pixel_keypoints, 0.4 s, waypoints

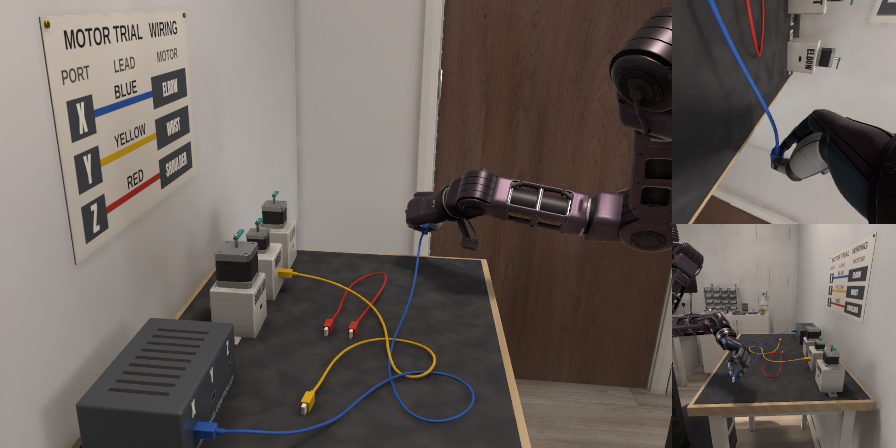R 174 8 1231, 18 32 93, -97 -9 22, 0, tips 12 30 104, 13 48 105, 6 37 53, -8 35 49, -17 32 45. Base. Camera 497, 1 -94 -34

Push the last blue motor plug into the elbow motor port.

R581481490586496497573497495t504527487i506474486m500500500r500500500l500500500 B500500500
